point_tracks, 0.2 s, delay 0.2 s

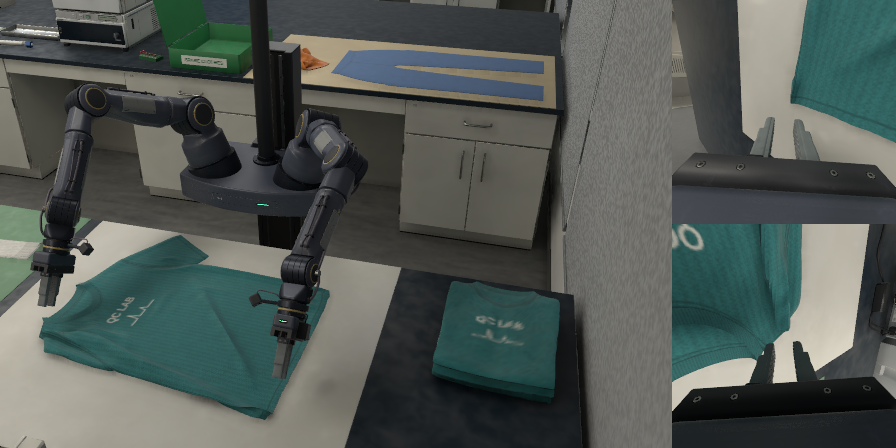R -714 191 1664, -16 99 -6, -20 -9 -98, 23. L -120 320 1450, -18 96 -19, 18 22 96, 24. Base. Camera 1128, 0 -85 -53
0: (54.8, 252.4, 1.671)
1: (51.4, 300.2, 1.685)
2: (40.6, 300.6, 1.644)
10: (290.1, 316.3, 1.473)
11: (281.7, 371.7, 1.472)
12: (276.4, 371.5, 1.429)
base: (0.000, 0.000, 0.000)

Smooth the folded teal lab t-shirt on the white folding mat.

0: (56.4, 232.5, 1.667)
1: (58.0, 278.8, 1.700)
2: (45.5, 281.4, 1.652)
10: (299.0, 290.5, 1.470)
11: (293.9, 343.7, 1.491)
12: (287.7, 346.6, 1.443)
